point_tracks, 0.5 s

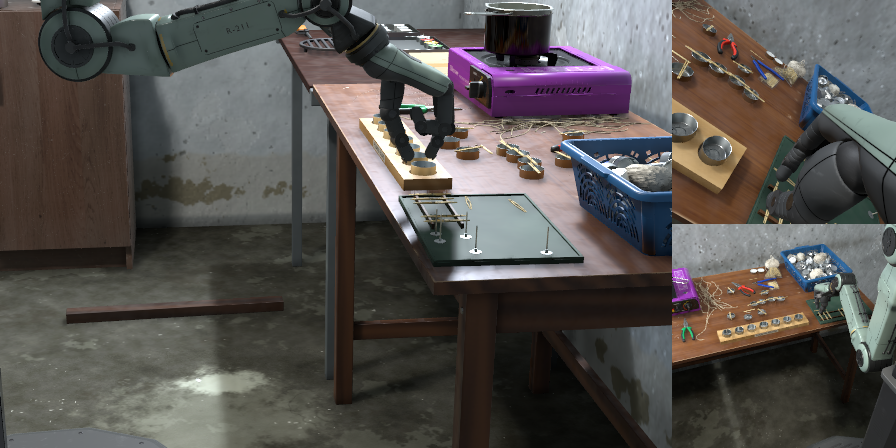R 120 -108 1614, 6 94 33, 99 -10 9, 5, tips 19 39 148, 21 73 150, 8 53 90, -13 49 79. Camera 480, 1 -95 -31
0: (415.2, 65.4, 1.575)
1: (410.1, 148.5, 1.613)
2: (427.0, 147.0, 1.616)
3: (0.019, 0.039, 0.148)
4: (0.021, 0.073, 0.150)
5: (0.008, 0.053, 0.090)
6: (-0.013, 0.049, 0.079)

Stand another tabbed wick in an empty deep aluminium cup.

0: (426.7, 81.1, 1.468)
1: (421.5, 169.9, 1.505)
2: (440.0, 168.0, 1.507)
